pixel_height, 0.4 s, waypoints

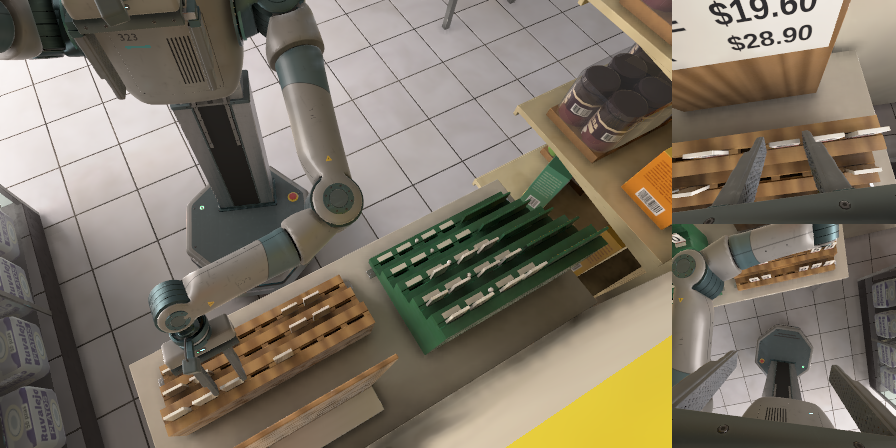R -254 507 477, 0 100 0, -99 0 -14, 128. L -214 959 90, 21 90 -38, -88 0 -48, 51. Base. Camera 1150, 1 90 43, 100 -1 0

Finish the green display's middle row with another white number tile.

R165083643 L231384166500500500500 B500500500
